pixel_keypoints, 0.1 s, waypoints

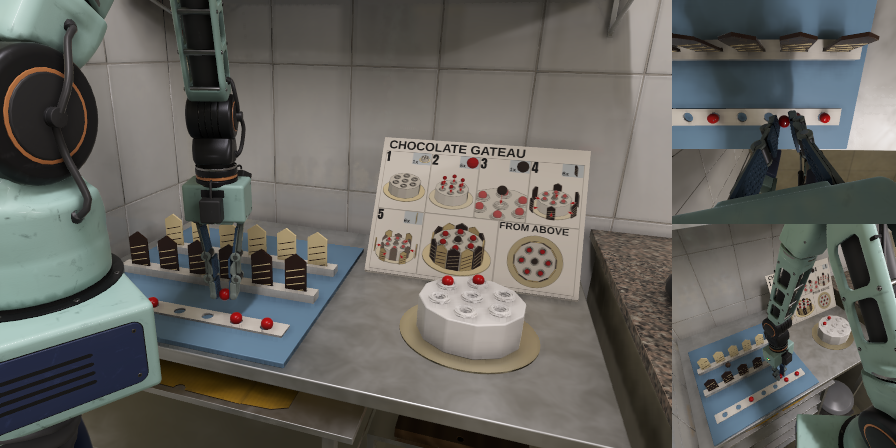R -187 103 839, -1 94 34, 100 3 -3, 19. Base. Camera 1251, 2 -94 -33

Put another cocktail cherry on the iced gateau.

R441472489433574489453575489 B501500500
